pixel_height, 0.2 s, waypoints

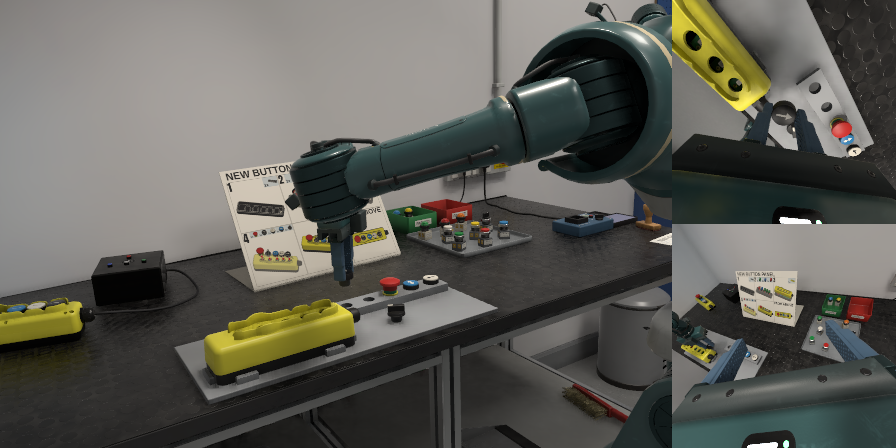R 454 24 1269, -78 44 44, 50 1 87, 110. L -8 338 1005, 0 100 1, 36 -1 93, 32. Base. Camera 459, -2 24 97, 100 7 0

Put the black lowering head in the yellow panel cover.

L337268129500519500489 B500500500
